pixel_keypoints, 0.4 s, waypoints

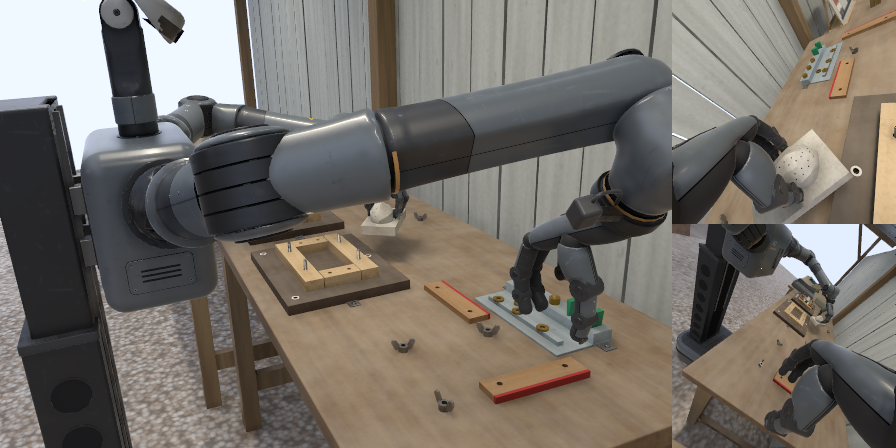R 232 94 620, 5 94 32, -36 -28 89, 54, tips 17 12 124, 27 82 125, 6 82 125, -13 40 66. L 118 -32 1410, 6 94 33, -95 -5 31, 42, tips 18 -13 124, 26 -74 125, 6 -69 125, -14 -43 57. Base. Camera 542, -6 -94 -32

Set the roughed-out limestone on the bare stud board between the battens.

R723470498741655498694610499t500500500i500500500m500500500r500501499 L538398487531470490548474485t507444476i497532489m500528486r500500500 B500500500
